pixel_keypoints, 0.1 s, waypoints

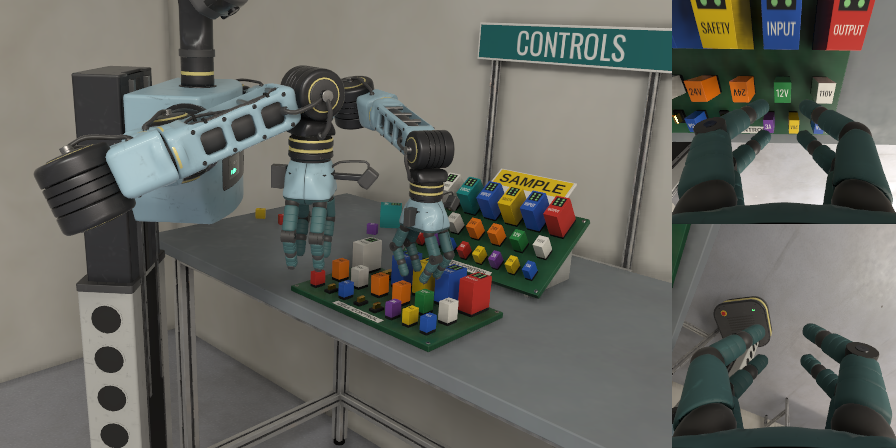R -37 41 979, -3 96 28, -16 28 -95, 36, tips 18 -26 131, 19 26 131, -19 26 131, -19 -26 131. L 153 83 1276, -3 96 29, 69 23 -69, 29, tips 19 22 131, 19 -23 131, -19 -22 131, -19 22 131. Base. Camera 541, 2 -96 -28

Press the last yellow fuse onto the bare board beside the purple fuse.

R474415501476533499468551503t500501500i500500500m500499500r500500500 L588472501595574499572561502t500500500i500500500m500500500r500500500 B493478539
